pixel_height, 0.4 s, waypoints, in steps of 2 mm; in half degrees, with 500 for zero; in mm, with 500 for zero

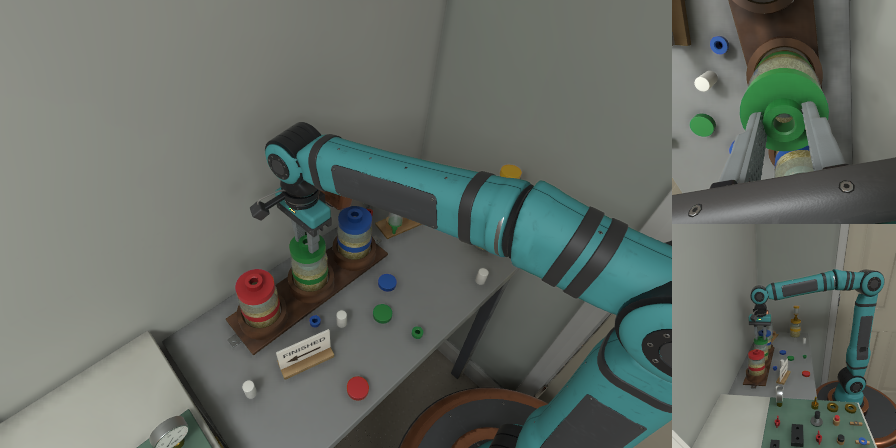R -72 650 557, 0 100 0, -69 1 73, 32. Camera 1595, -1 73 68, 100 2 0

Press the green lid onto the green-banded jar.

R307247461500500500490
